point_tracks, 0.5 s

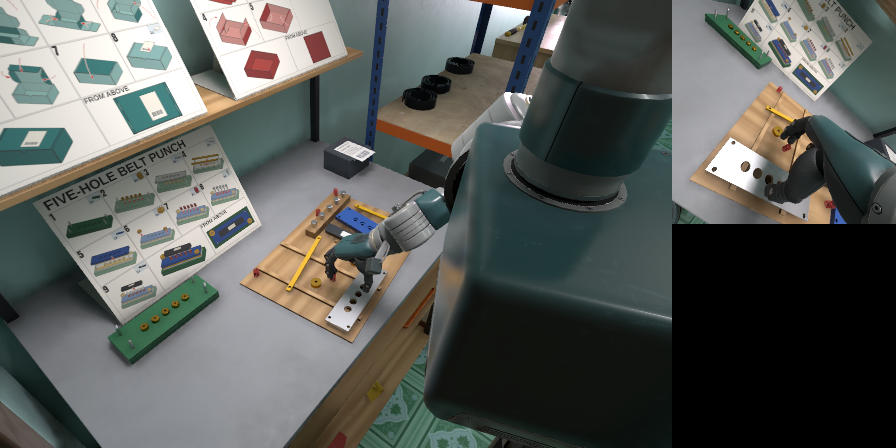R 28 122 866, -4 76 65, -86 -36 37, 71, tips 15 4 124, 23 89 126, 6 90 125, -10 40 66, -21 39 60. Base. Camera 736, 3 -75 -66
0: (351.5, 238.7, 0.787)
1: (366.0, 286.8, 0.849)
2: (330.3, 269.8, 0.882)
3: (0.015, 0.004, 0.124)
4: (0.023, 0.089, 0.126)
5: (0.006, 0.090, 0.125)
6: (-0.010, 0.040, 0.066)
7: (-0.021, 0.039, 0.060)
base: (0.000, 0.000, 0.000)

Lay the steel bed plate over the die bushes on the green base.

0: (362.1, 247.3, 0.804)
1: (376.1, 293.6, 0.866)
2: (340.8, 277.0, 0.900)
5: (0.006, 0.089, 0.125)
6: (-0.010, 0.041, 0.066)
